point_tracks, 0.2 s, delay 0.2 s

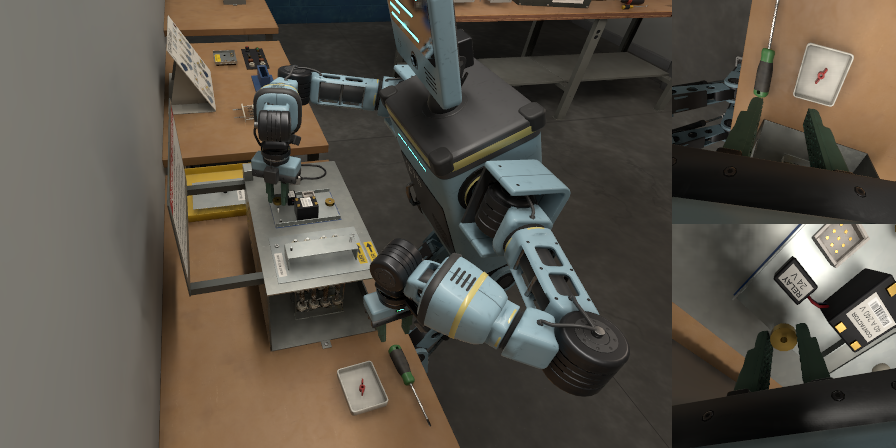R -150 -65 1137, -5 75 66, 97 20 -15, 25. L 119 221 912, 7 72 69, -94 27 -19, 42. Base. Camera 1715, 6 -75 -66
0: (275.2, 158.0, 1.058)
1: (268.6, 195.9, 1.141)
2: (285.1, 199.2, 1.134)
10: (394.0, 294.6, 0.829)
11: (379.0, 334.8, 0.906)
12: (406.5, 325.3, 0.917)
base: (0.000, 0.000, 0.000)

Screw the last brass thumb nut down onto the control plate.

0: (274.7, 162.2, 1.062)
1: (272.8, 200.3, 1.143)
2: (280.2, 201.8, 1.140)
10: (393.9, 294.7, 0.829)
11: (379.0, 334.9, 0.906)
12: (406.5, 325.4, 0.917)
